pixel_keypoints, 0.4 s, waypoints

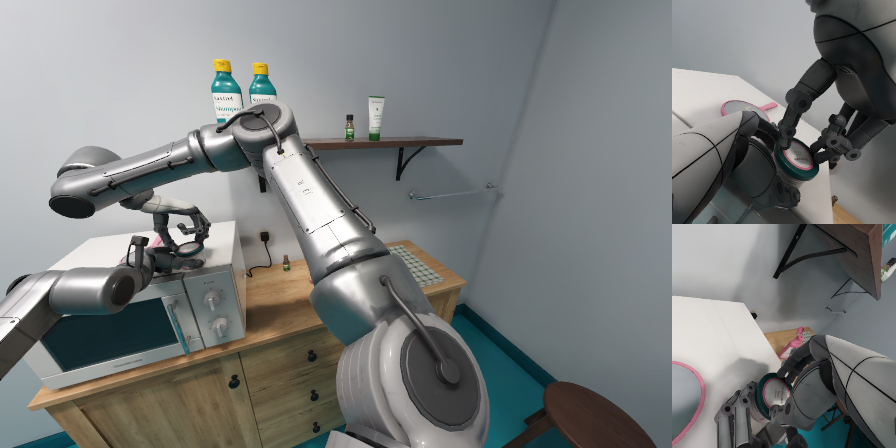R -394 47 597, 1 91 42, 63 -33 70, 41, tips 14 23 134, 26 79 135, 7 79 135, -11 43 71. L -396 91 611, 45 8 89, 86 21 -46, 56, tips 13 -15 134, 26 -87 136, 7 -87 135, -11 -47 60. Camera 1426, 0 -91 -41

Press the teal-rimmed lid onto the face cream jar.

R339469513342539517363527507t500500500i500499500m500499499r500500500 L300554504361554510348545498t502481498i499510499m500509498r500501500
